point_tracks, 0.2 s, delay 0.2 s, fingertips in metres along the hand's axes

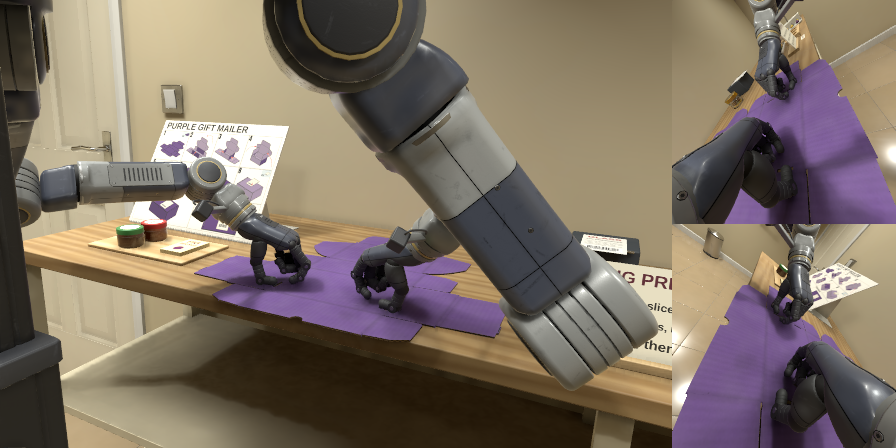R 64 134 845, -13 92 36, -67 -35 66, 10, tips 18 29 106, 18 65 107, 6 43 74, -10 40 66, -22 39 59. L -93 112 923, 15 96 21, -98 12 16, 10, tips 18 -29 106, 18 -65 108, 6 -43 74, -10 -40 66, -21 -39 60. Base. Camera 329, 2 -97 -23
0: (386.3, 237.6, 0.802)
1: (380.6, 308.2, 0.835)
2: (367.6, 300.0, 0.854)
3 thumb: (0.018, 0.029, 0.106)
4 index: (0.018, 0.065, 0.107)
5 middle: (0.006, 0.043, 0.074)
6 ring: (-0.010, 0.040, 0.066)
7 little: (-0.022, 0.039, 0.059)
10: (271.5, 220.8, 0.897)
11: (275.5, 285.9, 0.925)
12: (291.5, 284.2, 0.921)
13 thumb: (0.018, -0.029, 0.106)
14 index: (0.018, -0.065, 0.108)
15 middle: (0.006, -0.043, 0.074)
16 ring: (-0.010, -0.040, 0.066)
17 little: (-0.021, -0.039, 0.060)
base: (0.000, 0.000, 0.000)

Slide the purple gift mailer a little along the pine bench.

0: (380.1, 242.3, 0.784)
1: (374.4, 314.7, 0.816)
2: (360.3, 305.4, 0.837)
3 thumb: (0.019, 0.027, 0.107)
5 middle: (0.006, 0.044, 0.074)
7 little: (-0.021, 0.039, 0.059)
10: (263.8, 225.6, 0.881)
11: (267.1, 292.0, 0.909)
12: (285.5, 290.1, 0.903)
13 thumb: (0.020, -0.025, 0.108)
